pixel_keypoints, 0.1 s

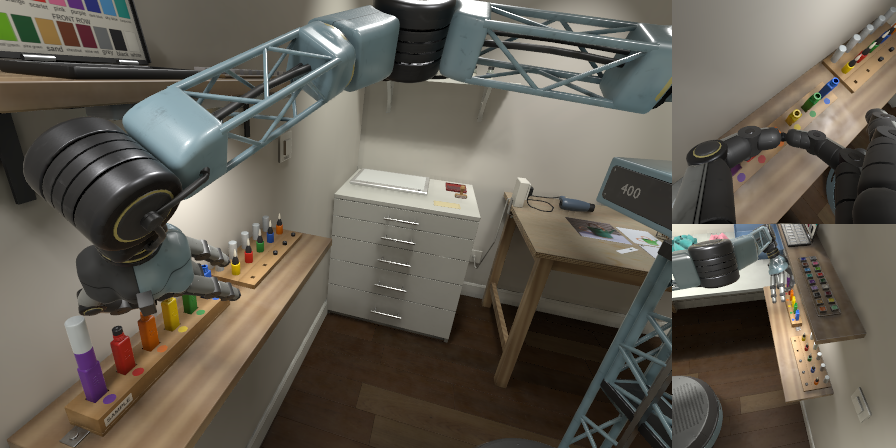R -270 109 503, -31 51 80, 86 -21 46, 5, tips 0 -16 158, 30 110 168, 0 12 160, -30 110 168. Base. Camera 443, 7 -91 -41

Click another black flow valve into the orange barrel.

R296559498302613500317606496t500502499i500500500m500497499r500500500 B500500500
